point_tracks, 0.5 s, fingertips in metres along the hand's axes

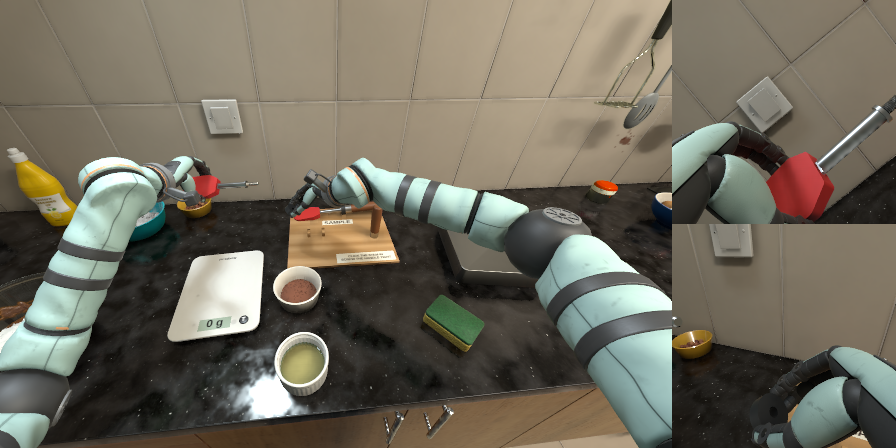R -97 -36 626, -71 60 38, -9 -61 79, 25, tips 14 21 105, 20 60 107, 4 57 106. L -287 -82 578, 11 33 94, 9 94 -34, 46, tips 8 -11 104, 18 -69 105, 3 -70 105. Base. Head -6 33. Camera 498, 1 -78 -63
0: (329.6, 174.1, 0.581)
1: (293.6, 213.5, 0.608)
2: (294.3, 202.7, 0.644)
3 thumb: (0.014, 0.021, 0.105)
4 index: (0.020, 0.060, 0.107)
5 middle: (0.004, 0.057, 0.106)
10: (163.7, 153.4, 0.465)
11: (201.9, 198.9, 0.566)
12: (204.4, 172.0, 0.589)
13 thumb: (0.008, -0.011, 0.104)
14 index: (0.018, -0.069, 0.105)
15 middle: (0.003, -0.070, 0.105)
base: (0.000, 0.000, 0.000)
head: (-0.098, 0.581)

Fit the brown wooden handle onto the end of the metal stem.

0: (335.9, 174.7, 0.569)
1: (286.1, 198.6, 0.583)
2: (288.0, 192.2, 0.608)
3 thumb: (0.014, 0.034, 0.103)
4 index: (0.019, 0.055, 0.106)
5 middle: (0.004, 0.049, 0.104)
10: (163.5, 153.3, 0.465)
11: (202.1, 195.6, 0.569)
12: (204.0, 174.9, 0.586)
13 thumb: (0.012, -0.041, 0.097)
14 index: (0.017, -0.052, 0.103)
15 middle: (0.003, -0.058, 0.103)
head: (-0.097, 0.580)
